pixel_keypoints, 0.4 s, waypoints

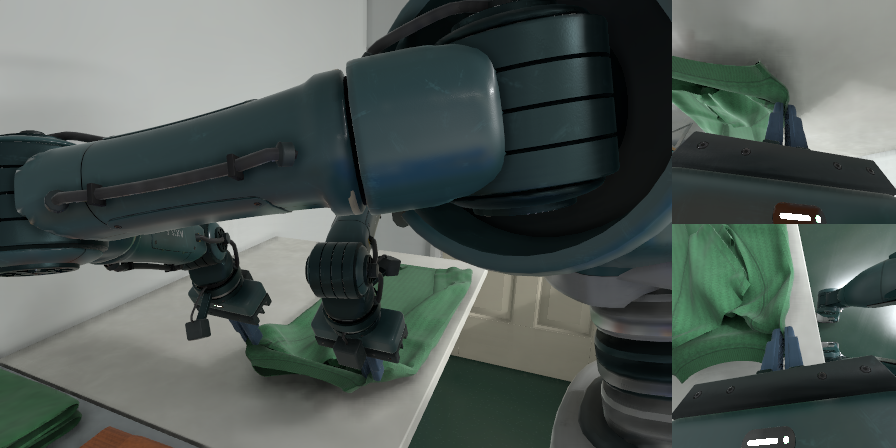R 52 205 632, 23 74 63, 90 9 -43, 5. L -138 182 733, 23 74 63, -90 -9 43, 5. Base. Camera 1226, -1 -97 -24

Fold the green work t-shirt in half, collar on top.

R528570529535659514548663517 L399534526415614517430618514 B500500500
